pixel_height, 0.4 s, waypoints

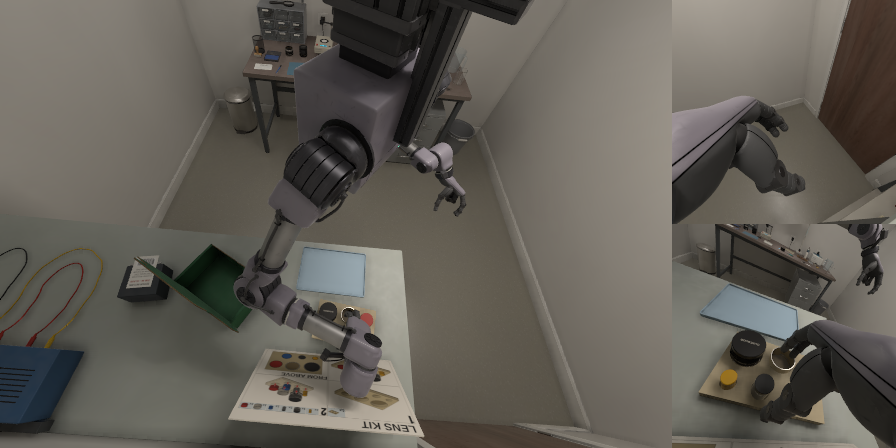R 88 861 112, -18 98 8, 36 -1 93, 83, tips 15 -3 124, 25 96 125, 5 95 125, -11 40 66, -27 38 59. L 498 782 551, -14 85 -52, -99 -7 15, 70, tips 15 -4 124, 24 -89 125, 5 -90 125, -11 -40 66, -27 -38 60. Base. Camera 938, 6 86 51, 100 -7 0

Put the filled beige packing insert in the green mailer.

R343331055500500500499t500500500i500500500m500500500r500500499l500500500 L446209156500500500499t500499500i500500500m500499500r500500500l500500500
